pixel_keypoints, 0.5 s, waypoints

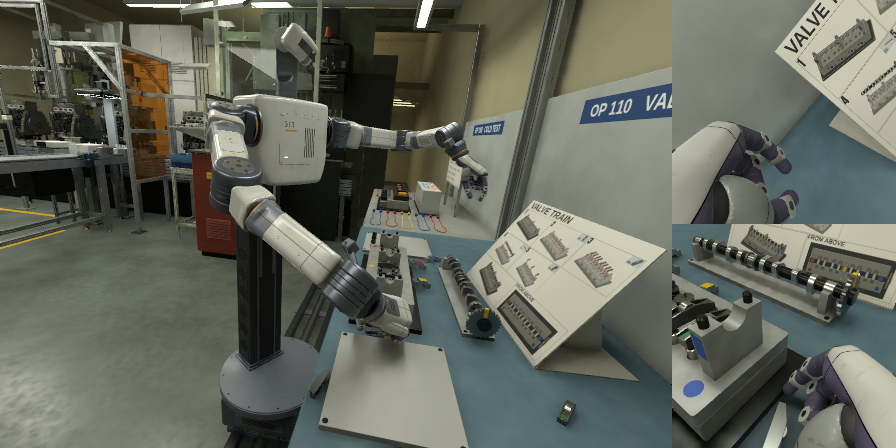R 95 217 656, -14 65 75, 98 1 18, 46, tips 15 5 124, 15 88 126, 7 44 74, -10 40 66, -21 39 59. L 462 -97 1048, -7 96 28, -88 -19 43, 0, tips 16 -48 121, 21 -80 125, 6 -43 74, -10 -40 66, -22 -39 59. Base. Camera 1270, 7 -96 -28

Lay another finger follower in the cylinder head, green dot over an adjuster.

R558620507529658507555656505t500501500i500501499m500500500r500500500l500500500 L639404500t500500500i500500500m500500500r500500500l500500500 B500500500
